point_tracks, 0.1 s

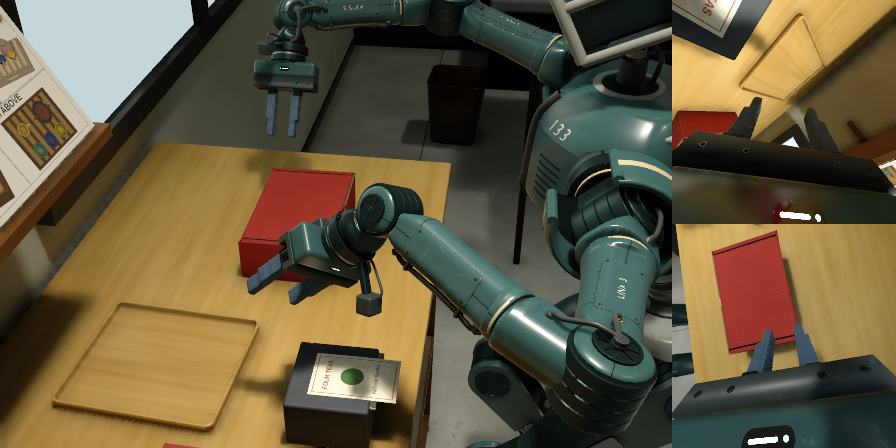R -98 -170 1457, -9 100 1, -98 -9 17, 28. L -78 86 1058, -68 48 56, -72 -25 -65, 60. Base. Camera 1644, -3 -82 -57
0: (286.7, 62.6, 1.455)
1: (293.6, 130.0, 1.452)
2: (267.9, 128.1, 1.461)
10: (338.0, 245.8, 0.991)
11: (251.9, 282.0, 1.032)
12: (298.7, 294.3, 1.085)
base: (0.000, 0.000, 0.000)

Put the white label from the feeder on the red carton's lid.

0: (285.8, 62.6, 1.456)
1: (292.5, 129.8, 1.453)
2: (266.8, 127.9, 1.462)
10: (360.3, 273.1, 0.957)
11: (268.0, 298.2, 1.002)
12: (314.7, 318.0, 1.050)
